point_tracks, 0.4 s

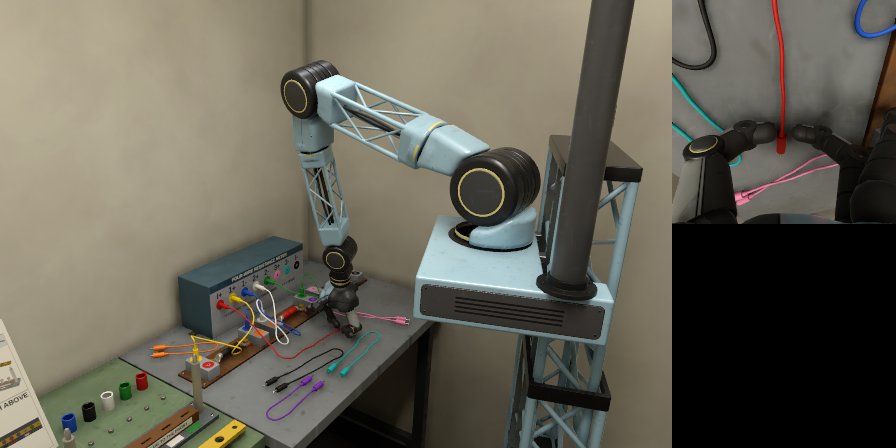R 15 322 1627, 1 87 49, -65 -37 67, 17, tips 0 -21 157, 30 125 157, 0 19 160, -30 122 160. Base. Camera 832, 1 -95 -32
0: (339.6, 296.9, 1.568)
1: (343.9, 331.5, 1.615)
2: (336.0, 325.4, 1.639)
3: (0.000, -0.021, 0.157)
4: (0.030, 0.125, 0.157)
5: (0.000, 0.019, 0.160)
6: (-0.030, 0.122, 0.160)
base: (0.000, 0.000, 0.000)

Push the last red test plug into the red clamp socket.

0: (339.7, 297.0, 1.568)
1: (342.7, 330.6, 1.619)
2: (337.2, 326.4, 1.636)
3: (0.000, -0.016, 0.157)
5: (0.000, 0.012, 0.160)
6: (-0.030, 0.124, 0.157)
